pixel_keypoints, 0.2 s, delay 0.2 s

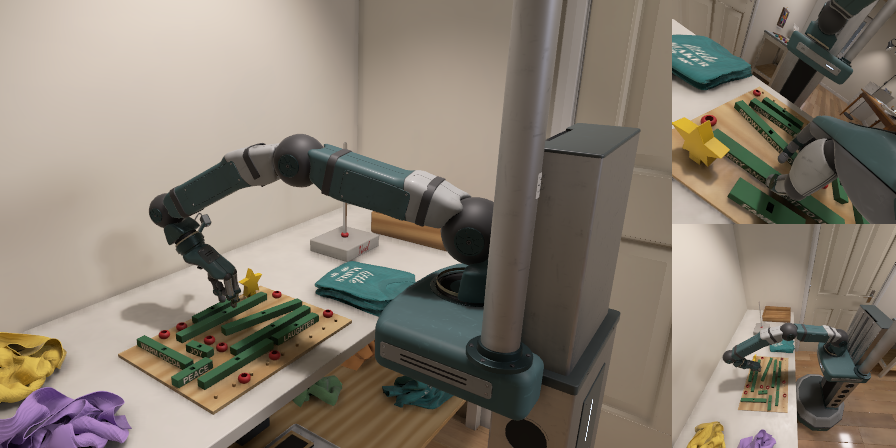R -242 169 1239, 12 88 46, 79 20 -58, 11, tips 15 28 124, 15 65 126, 7 44 74. Base. Camera 1371, 0 -94 -33

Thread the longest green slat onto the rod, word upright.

R381547503389612501396617504t500500500i500500500m500500500 B500500500
